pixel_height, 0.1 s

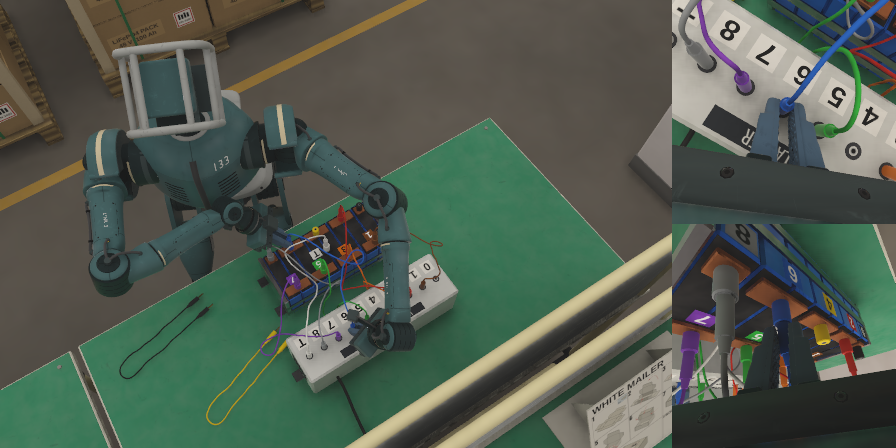R -196 1471 728, 58 81 0, -2 1 100, 10. L -14 1475 485, -45 82 36, 63 0 78, 10. Base. Camera 1617, -4 88 47, 100 4 0

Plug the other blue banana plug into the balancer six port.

R285239148500500501491 L355328143500500499490 B500500500
